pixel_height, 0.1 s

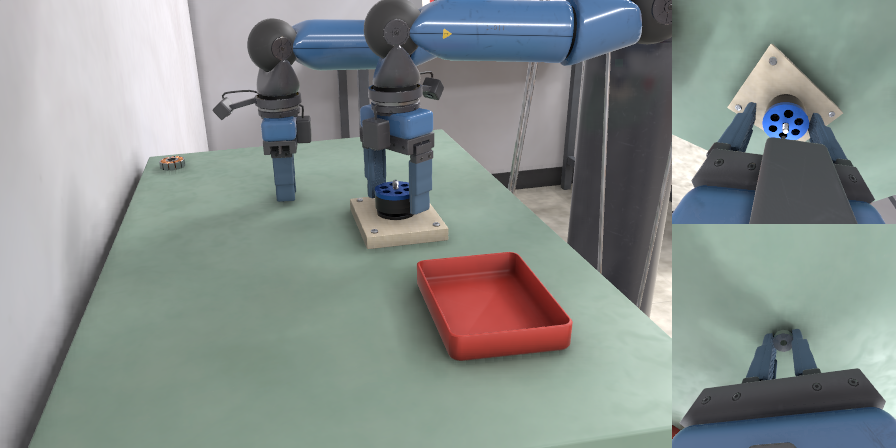R -100 360 962, 0 100 0, -2 0 100, 25. L 68 331 838, 0 100 0, -62 0 79, 76. Base. Camera 376, -2 40 91, 100 6 0

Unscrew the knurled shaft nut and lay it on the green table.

R285189014500500500512 L397194044500500500460 B500500500
